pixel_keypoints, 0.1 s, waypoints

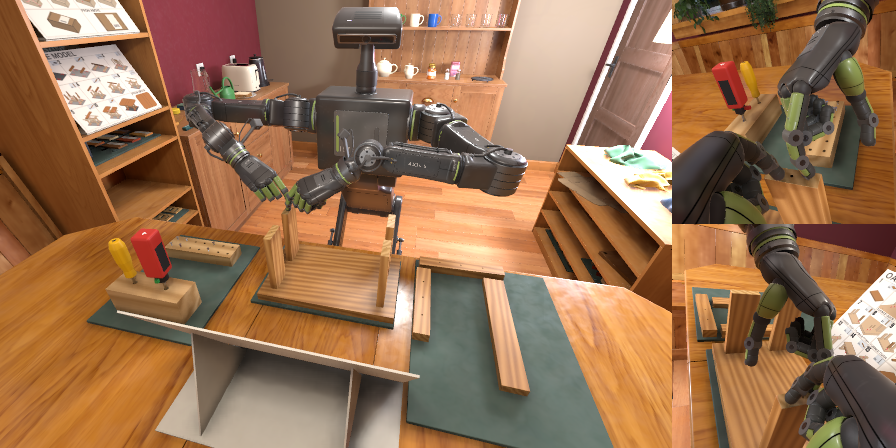R -151 -73 890, 41 67 62, 61 30 -73, 46, tips 14 5 121, 15 89 123, 6 43 74, -10 40 66, -22 39 59. L -82 -47 849, -30 58 76, 90 -9 43, 47, tips 15 -5 125, 15 -90 125, 6 -43 75, -10 -40 66, -21 -39 59. Base. Camera 1397, 0 -83 -56

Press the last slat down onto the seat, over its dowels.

R423418510441461510452470520t501500500i500497501m500500499r500501499l501500499 L476437514479480514457484518t500500500i496499500m500499500r500500500l500501500 B501500500
